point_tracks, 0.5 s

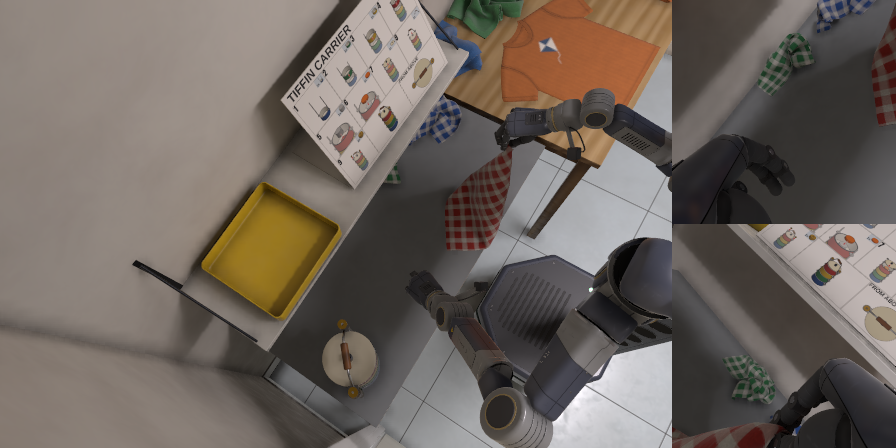R 433 -203 1287, -15 30 94, -97 -22 -8, 0, tips 14 39 125, 21 47 125, 8 50 125, -10 43 56, -22 42 51. L 246 181 1355, 13 34 93, 52 78 -36, 42, tips 15 -18 124, 24 -75 126, 6 -75 125, -10 -40 66, -22 -39 60. Base. Camera 1484, -13 -34 -93
0: (527.6, 120.9, 1.174)
1: (507.5, 144.7, 1.288)
2: (500.1, 142.9, 1.287)
3: (0.014, 0.039, 0.125)
4: (0.021, 0.047, 0.125)
5: (0.008, 0.050, 0.125)
6: (-0.010, 0.043, 0.056)
7: (-0.022, 0.042, 0.051)
10: (427.9, 279.9, 1.243)
11: (432.9, 299.7, 1.344)
12: (419.5, 280.7, 1.366)
13: (0.015, -0.018, 0.124)
14: (0.024, -0.075, 0.126)
15: (0.006, -0.075, 0.125)
16: (-0.010, -0.040, 0.066)
17: (-0.022, -0.039, 0.060)
base: (0.000, 0.000, 0.000)

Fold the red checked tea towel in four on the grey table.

0: (539.2, 99.2, 1.088)
1: (506.7, 125.3, 1.198)
2: (499.7, 123.0, 1.192)
3: (0.017, 0.064, 0.115)
4: (0.019, 0.036, 0.120)
5: (0.006, 0.039, 0.120)
6: (-0.011, 0.042, 0.056)
10: (427.9, 279.8, 1.243)
11: (433.0, 299.7, 1.344)
12: (419.5, 280.7, 1.366)
13: (0.015, -0.019, 0.124)
17: (-0.021, -0.039, 0.059)
